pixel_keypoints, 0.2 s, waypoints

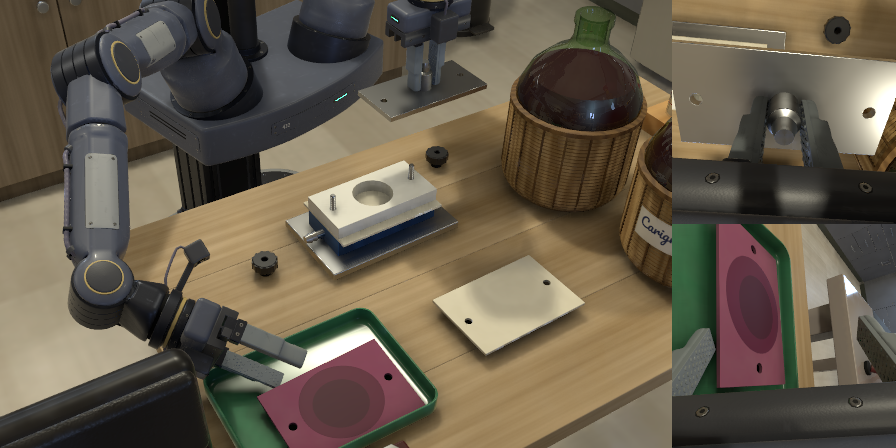R -62 166 980, 91 40 11, 27 -36 -89, 110. L 126 -209 1215, 0 76 65, 85 -34 40, 24. Camera 835, 0 -76 -65

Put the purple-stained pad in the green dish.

R351652499 L592162499592276495581281503
